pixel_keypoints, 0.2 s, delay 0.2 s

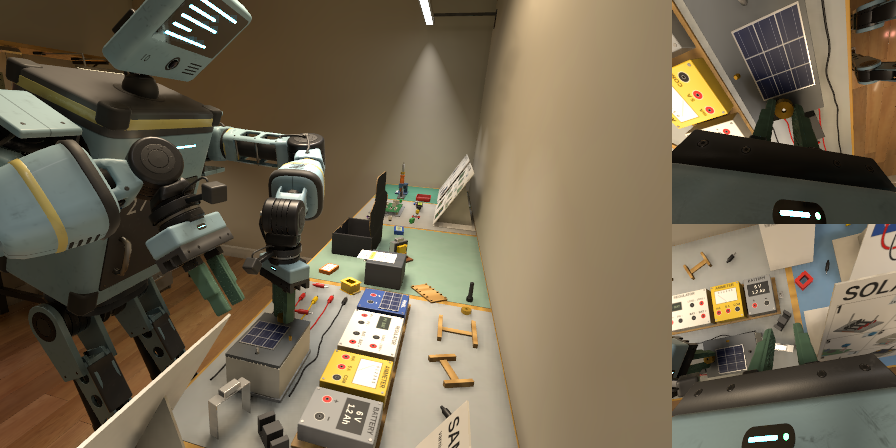R -152 107 535, 49 87 6, -27 21 -94, 27. L -109 185 790, -4 96 28, -66 -24 71, 24. Base. Camera 505, 5 -96 -29

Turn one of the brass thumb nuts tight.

R349501500 L447553502448630493445637509 B500500500
